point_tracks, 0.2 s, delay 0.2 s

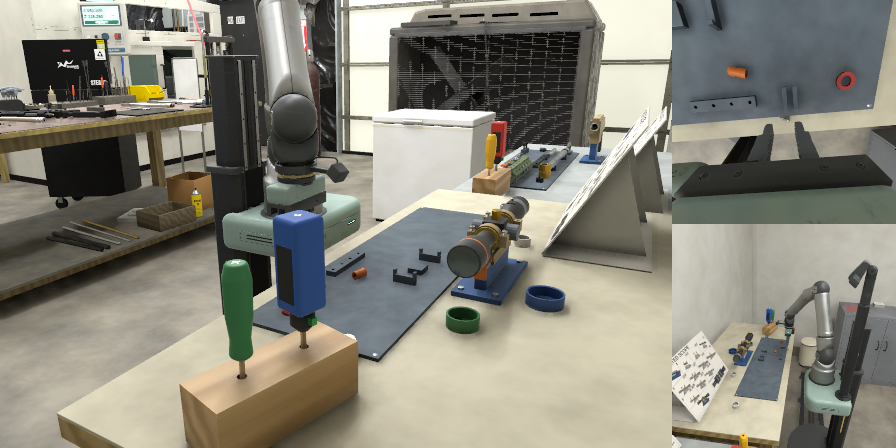R -63 42 935, 2 95 30, -51 27 -82, 30. Base. Camera 378, -2 -96 -30
0: (295.7, 179.9, 0.899)
1: (306.5, 243.0, 0.955)
2: (290.2, 251.8, 0.914)
base: (0.000, 0.000, 0.000)

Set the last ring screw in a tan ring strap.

0: (294.1, 185.3, 0.904)
1: (304.9, 247.7, 0.960)
2: (288.6, 256.6, 0.920)
